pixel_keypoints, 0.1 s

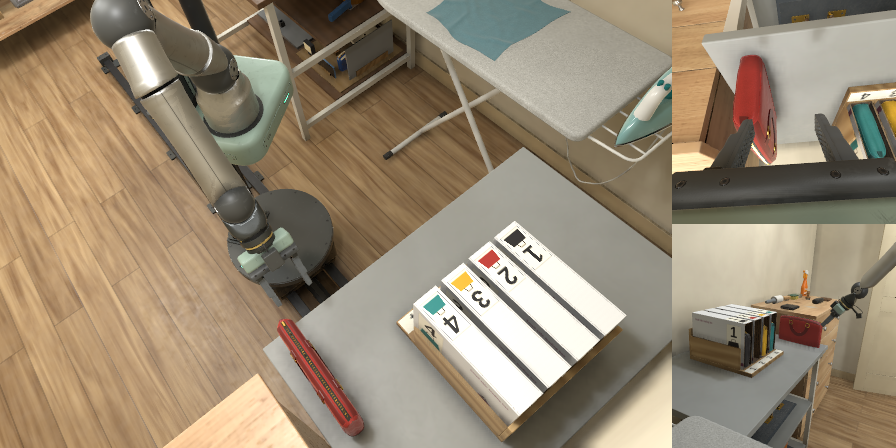R -93 136 1075, 46 79 41, 80 -56 20, 65. Base. Camera 1142, -13 -49 -86

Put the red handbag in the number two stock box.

R405536496418621497451585497 B500500500
